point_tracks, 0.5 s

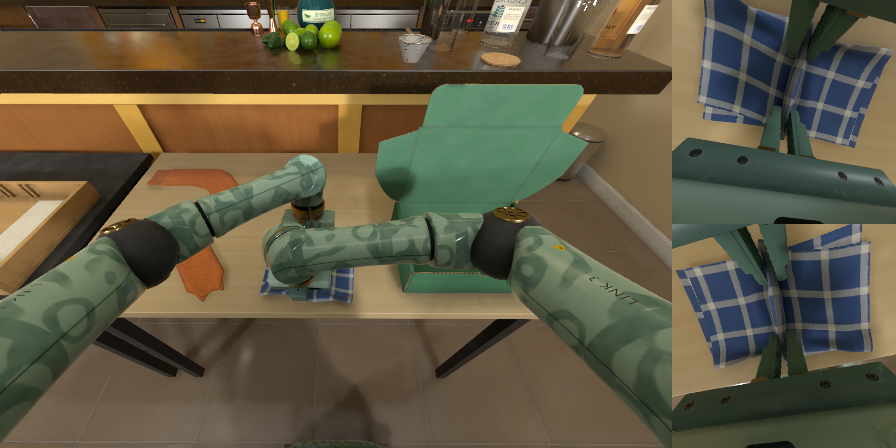R -65 139 564, 0 47 88, 100 2 -1, 9. L -59 78 618, -1 81 58, -100 -3 3, 10. Base. Head 0 49. Camera 530, 0 -66 -75
0: (298.4, 269.6, 0.458)
1: (298.8, 286.1, 0.565)
2: (312.0, 286.4, 0.564)
10: (307.7, 213.8, 0.548)
11: (304.2, 255.2, 0.618)
12: (316.6, 255.6, 0.617)
base: (0.000, 0.000, 0.000)
head: (-0.001, 0.849)

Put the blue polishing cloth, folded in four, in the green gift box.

0: (295.9, 238.6, 0.391)
1: (297.9, 264.5, 0.496)
2: (310.6, 264.4, 0.496)
10: (303.9, 180.1, 0.481)
11: (302.0, 231.3, 0.550)
12: (313.9, 231.3, 0.550)
